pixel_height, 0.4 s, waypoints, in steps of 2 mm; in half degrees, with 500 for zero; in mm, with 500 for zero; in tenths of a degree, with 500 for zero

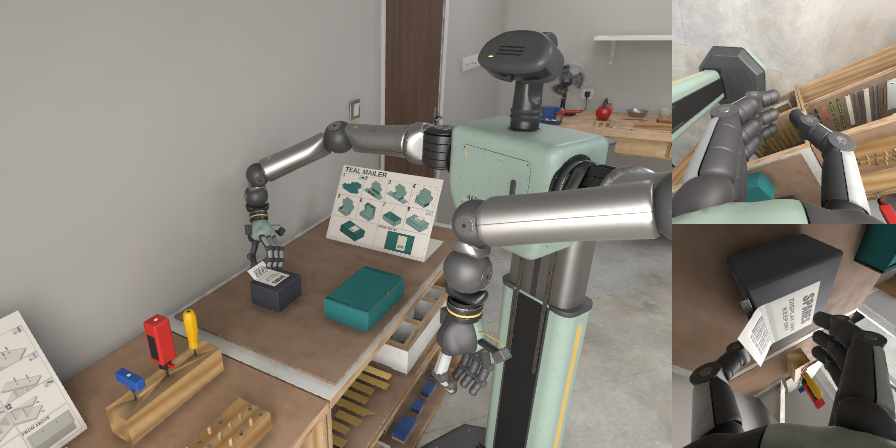R -246 719 1324, 13 80 -59, 75 -46 -47, 67, tips 0 -43 145, 23 41 147, 0 41 147, -23 42 147. L 203 620 681, 1 100 0, -89 1 -47, 11, tips 0 15 145, 23 -14 147, 0 -14 147, -23 -14 147. Base. Camera 1654, -1 40 92, 100 3 0

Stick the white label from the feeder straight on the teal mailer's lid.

R262266466500500500469t500517500i500483500m500483500r500483500 L458381517500500500501t500500500i500500500m500500500r500500500 B500500500
